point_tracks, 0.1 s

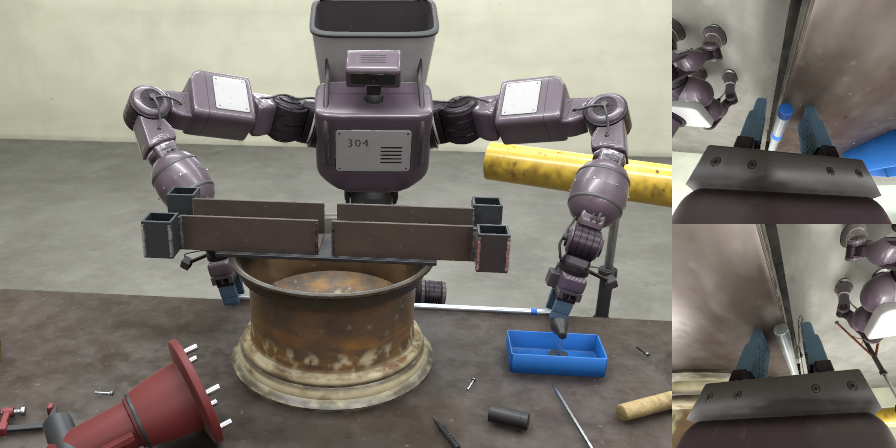R -247 170 1879, 23 92 33, 11 -36 93, 42. L 511 198 1802, -24 90 37, -10 35 -93, 42. Camera 1658, 0 -93 -36
0: (218.8, 248.4, 1.839)
1: (229.7, 299.3, 1.850)
2: (235.5, 287.9, 1.907)
10: (574.4, 263.1, 1.758)
11: (558.4, 315.0, 1.773)
12: (553.9, 302.9, 1.830)

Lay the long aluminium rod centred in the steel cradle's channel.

0: (218.3, 249.4, 1.839)
1: (231.5, 296.5, 1.868)
2: (233.6, 292.5, 1.888)
10: (574.8, 264.0, 1.759)
11: (556.9, 311.8, 1.792)
12: (555.3, 307.5, 1.813)
